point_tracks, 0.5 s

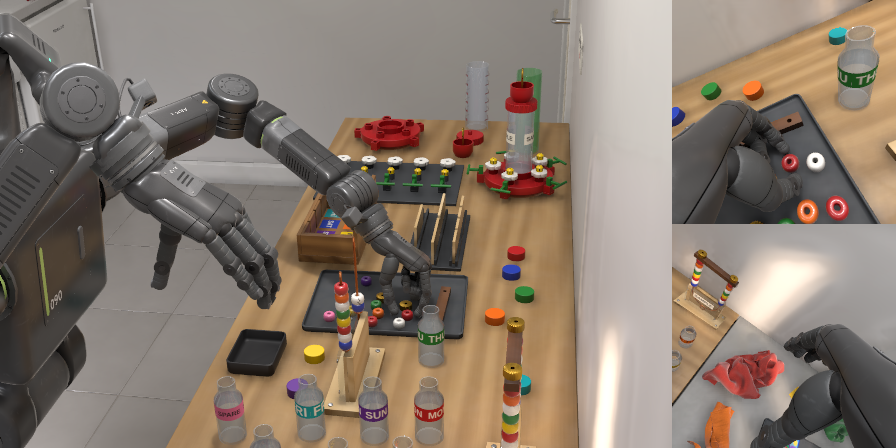R -124 59 957, 5 89 45, 98 5 -20, 96, tips 15 -12 123, 21 106 124, 4 106 125, -13 107 122, -28 104 102. L 123 149 1652, -3 99 14, -98 -5 20, 14, tips 15 -27 124, 15 -68 125, 7 -44 67, -10 -40 59, -22 -40 54. Base. Camera 914, -5 -89 -46
0: (199.4, 173.0, 0.902)
1: (159.3, 277.9, 0.968)
2: (268.4, 284.4, 0.945)
3: (0.015, -0.012, 0.123)
4: (0.021, 0.106, 0.124)
5: (0.004, 0.106, 0.125)
6: (-0.013, 0.107, 0.122)
7: (-0.028, 0.104, 0.102)
10: (407.8, 240.3, 1.636)
11: (395.6, 307.3, 1.655)
12: (415.0, 308.7, 1.648)
13: (0.015, -0.027, 0.124)
14: (0.015, -0.068, 0.125)
15: (0.007, -0.044, 0.067)
16: (-0.010, -0.040, 0.059)
17: (-0.022, -0.040, 0.054)
base: (0.000, 0.000, 0.000)

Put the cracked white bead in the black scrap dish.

0: (199.3, 172.9, 0.902)
1: (159.1, 277.7, 0.968)
2: (268.2, 284.3, 0.945)
10: (387.2, 205.0, 1.567)
11: (374.2, 275.3, 1.587)
12: (395.5, 276.7, 1.579)
13: (0.015, -0.026, 0.124)
15: (0.006, -0.044, 0.073)
16: (-0.010, -0.040, 0.064)
17: (-0.021, -0.039, 0.059)
